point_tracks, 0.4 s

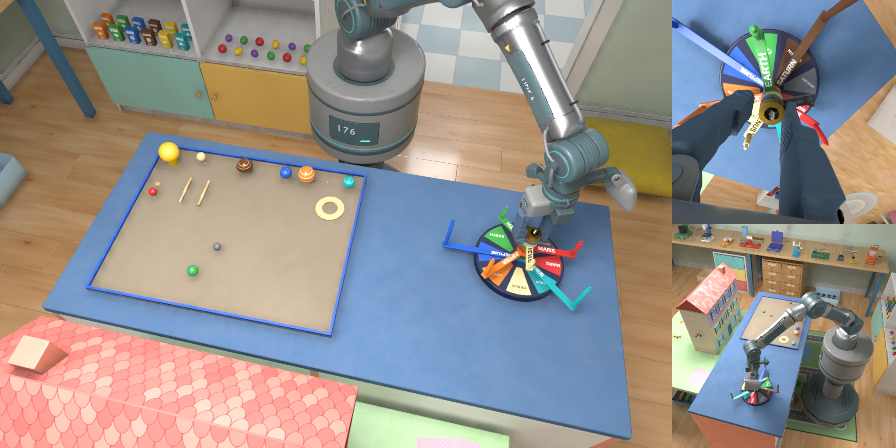R 435 17 1040, 11 54 84, 99 -16 -3, 38. Base. Camera 1009, -1 -56 -83
0: (555.1, 198.1, 0.940)
1: (526.6, 233.2, 1.041)
2: (553.8, 228.7, 1.039)
base: (0.000, 0.000, 0.000)

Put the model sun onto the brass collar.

0: (557.5, 196.8, 0.937)
1: (528.7, 232.2, 1.038)
2: (556.0, 227.7, 1.036)
